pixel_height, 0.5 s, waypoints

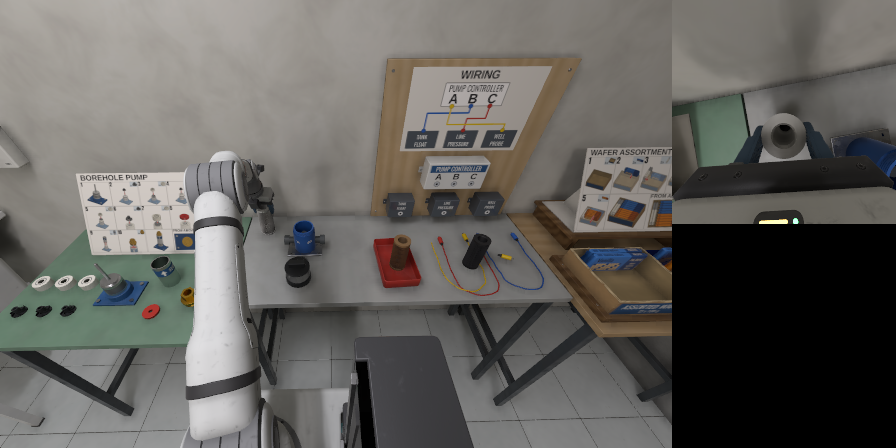R -280 637 810, 3 94 34, 100 0 -8, 54. Base. Head -91 41. Camera 749, 0 66 75, 100 0 0

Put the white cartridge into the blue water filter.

R262197175500505501490 B500500500
